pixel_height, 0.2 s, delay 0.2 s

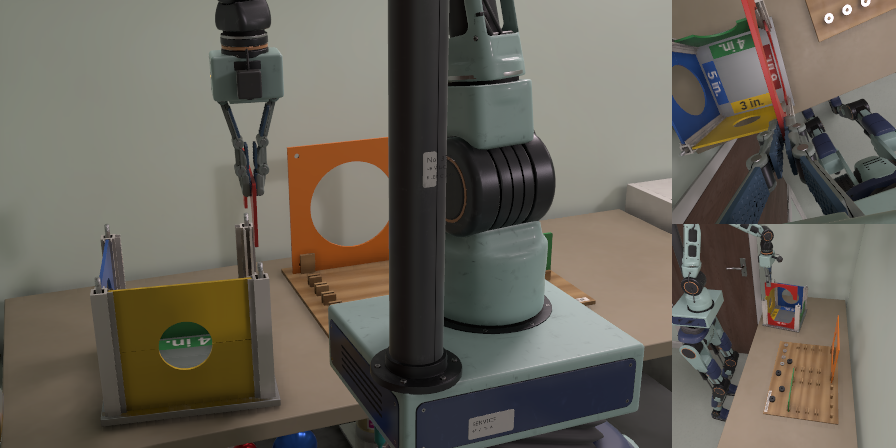R -127 361 1211, 0 100 1, 98 0 18, 4. Base. Camera 696, -1 33 94, 100 2 0

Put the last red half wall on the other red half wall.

R254206297506499500496 B500500500
